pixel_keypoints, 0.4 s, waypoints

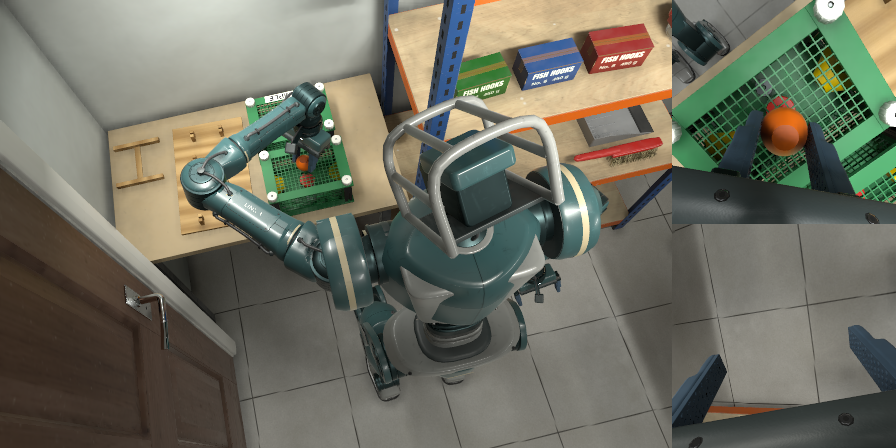R 624 218 1796, 36 56 75, -91 37 16, 110. L -79 -155 1447, -10 56 82, -80 -53 27, 38. Base. Camera 2205, -5 -39 -92

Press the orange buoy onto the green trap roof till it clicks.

R696575500 L471363514460405512475420514 B500500500
